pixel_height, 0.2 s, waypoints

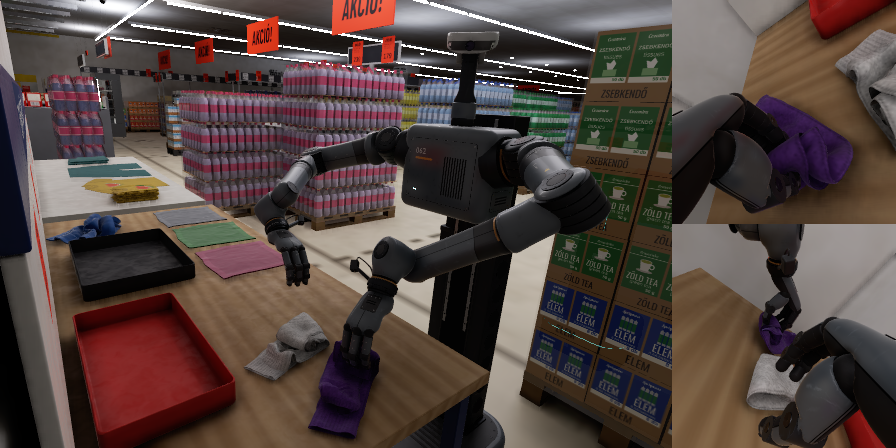R -84 436 933, 16 94 -30, 44 -34 -83, 50, tips 17 13 123, 27 80 125, 6 80 125, -16 80 121. L 66 498 704, -1 100 -3, 50 3 86, 14, tips 17 -34 122, 25 -65 124, 6 -65 124, -14 -62 121. Base. Camera 537, 1 29 96, 100 -4 0

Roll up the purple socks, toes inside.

R296277101500500500501t500500500i500500500m500500500r500500500 L356351045514501493486t500496499i500503499m500501500r500501500
